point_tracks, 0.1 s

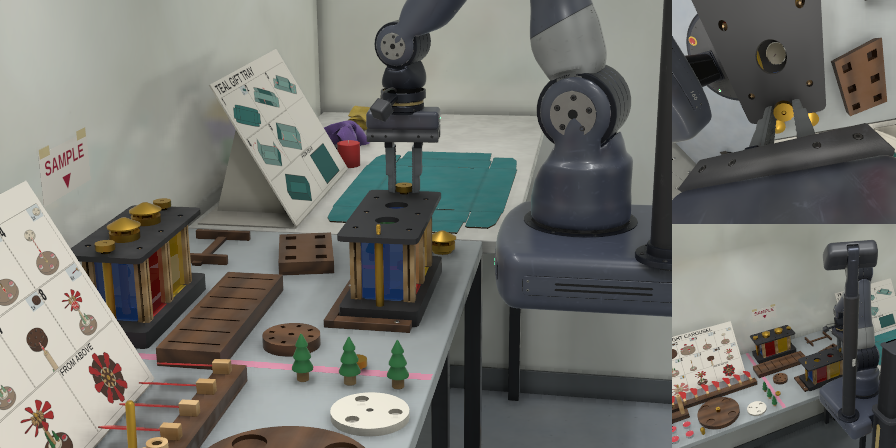R 108 -63 1770, 3 95 30, -99 -2 16, 26. Base. Camera 620, -3 -95 -30
0: (402.5, 108.5, 1.734)
1: (417.9, 183.5, 1.766)
2: (388.7, 183.0, 1.774)
base: (0.000, 0.000, 0.000)

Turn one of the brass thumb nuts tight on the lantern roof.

0: (402.5, 108.7, 1.734)
1: (408.3, 184.4, 1.764)
2: (397.9, 182.5, 1.776)
